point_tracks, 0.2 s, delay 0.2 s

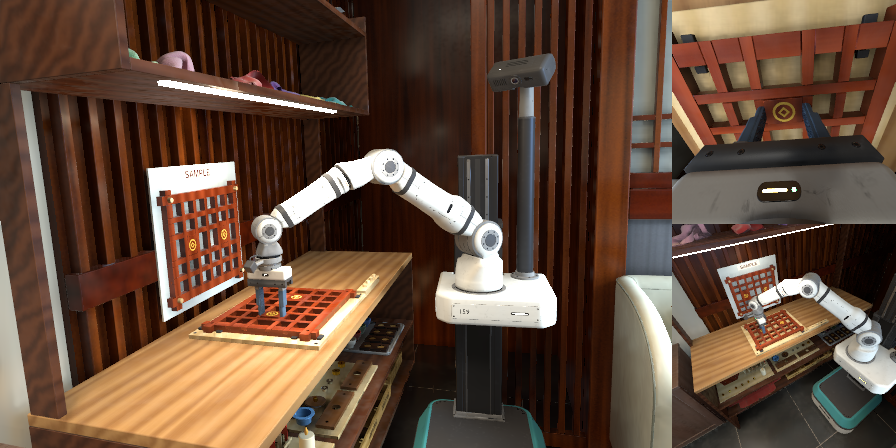R -172 235 1309, 5 99 15, -95 0 32, 52. Base. Camera 455, -5 -99 -15
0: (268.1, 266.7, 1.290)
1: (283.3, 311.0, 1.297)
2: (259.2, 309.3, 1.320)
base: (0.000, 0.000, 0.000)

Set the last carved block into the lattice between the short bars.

0: (268.1, 266.8, 1.290)
1: (285.0, 311.2, 1.295)
2: (257.6, 309.3, 1.322)
